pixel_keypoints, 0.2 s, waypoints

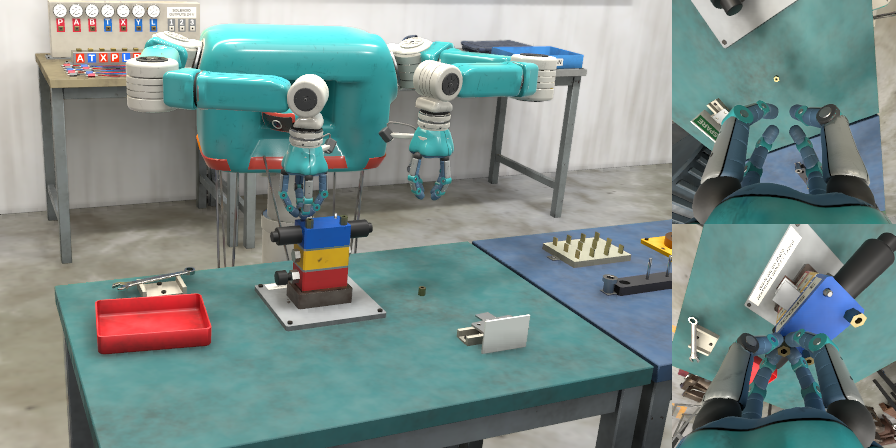R -62 -25 1612, -6 94 34, 26 34 -90, 8, tips 0 -11 123, 11 0 123, 0 10 123, -11 0 123. L 176 -62 1681, -5 94 34, -65 -29 70, 22, tips 0 18 123, 18 0 123, 0 -18 123, -18 0 123. Base. Camera 707, 5 -94 -34

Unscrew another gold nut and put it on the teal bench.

R469383500463476497469480504t500514492i481500488m500480487r519500488 L595359500581445501599454499t500500500i500500500m500500500r500500500 B500500500
